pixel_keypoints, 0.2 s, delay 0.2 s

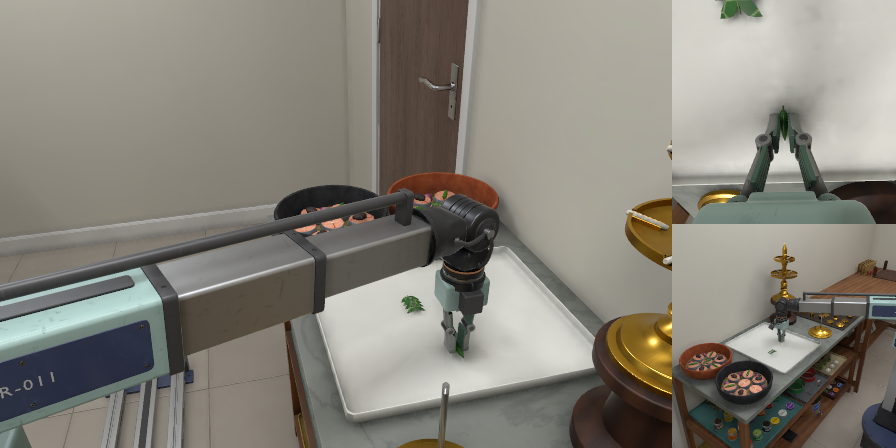R 203 197 928, 3 87 48, 98 -13 17, 10. Base. Camera 647, -3 -87 -48

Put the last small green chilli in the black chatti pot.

R624571492611663493626658492 B500500500
